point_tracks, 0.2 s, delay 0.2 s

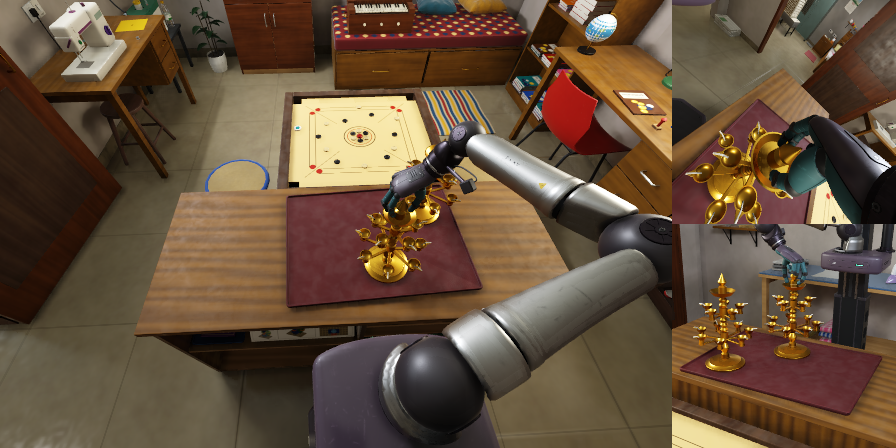R 177 -38 799, 0 57 82, -98 14 -10, 36, tips 15 21 124, 23 72 125, 6 72 125, -10 40 64, -21 39 59. Base. Head -6 54. Camera 1717, 0 -58 -81
0: (410.1, 177.6, 0.700)
1: (411.0, 207.4, 0.801)
2: (390.8, 210.3, 0.796)
3: (0.015, 0.021, 0.124)
4: (0.023, 0.072, 0.125)
5: (0.006, 0.072, 0.125)
6: (-0.010, 0.040, 0.064)
7: (-0.021, 0.039, 0.059)
base: (0.000, 0.000, 0.000)
head: (-0.099, 0.951)

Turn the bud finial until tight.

0: (409.4, 177.9, 0.701)
1: (402.9, 201.7, 0.814)
2: (397.7, 217.0, 0.784)
3: (0.016, 0.021, 0.124)
6: (-0.010, 0.040, 0.066)
head: (-0.099, 0.950)
